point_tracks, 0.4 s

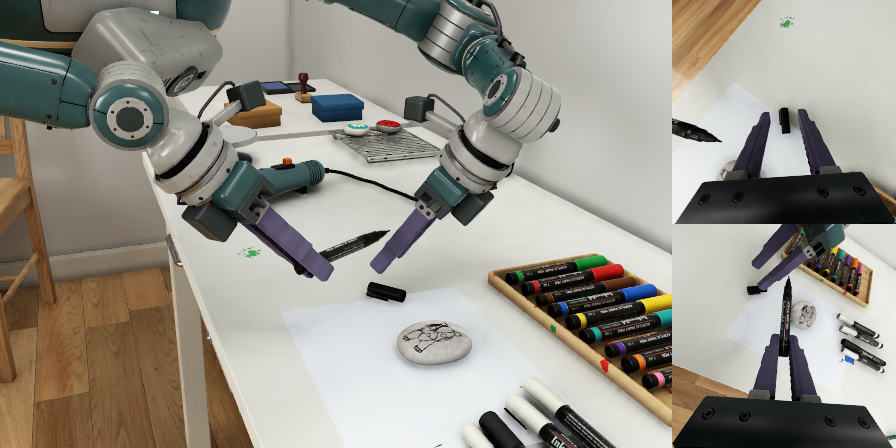R -22 40 668, 62 59 53, 61 7 -79, 12. L 64 34 798, -50 65 58, 51 -32 80, 38. Camera 390, 0 -93 -38
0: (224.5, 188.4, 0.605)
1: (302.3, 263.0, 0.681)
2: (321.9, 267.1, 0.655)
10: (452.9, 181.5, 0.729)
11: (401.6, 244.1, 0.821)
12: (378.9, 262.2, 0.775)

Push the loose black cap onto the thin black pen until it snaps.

0: (223.0, 185.9, 0.603)
1: (295.8, 258.7, 0.684)
2: (311.4, 257.2, 0.672)
10: (450.3, 189.9, 0.735)
11: (399.8, 251.2, 0.828)
12: (377.1, 269.5, 0.781)
